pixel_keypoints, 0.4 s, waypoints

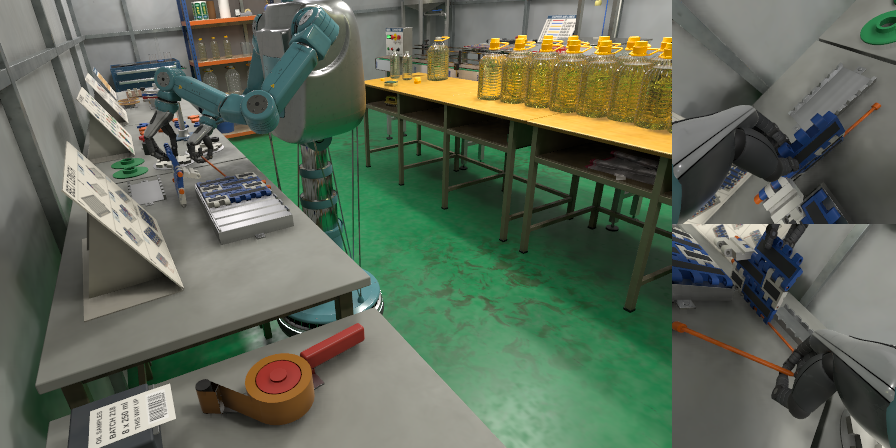R -477 -217 1633, 14 95 29, -72 30 -63, 0, tips 18 39 106, 19 51 107, 7 44 67. L -503 -210 1373, 30 79 53, 88 -45 17, 11, tips 15 -33 124, 20 -58 126, 3 -59 125. Base. Camera 1365, -8 -90 -43

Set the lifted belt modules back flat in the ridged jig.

R362369502372416510365420506t500501500i500498499m500500500 L314340500337392499332396500t505469486i499526488m501508496 B500500500
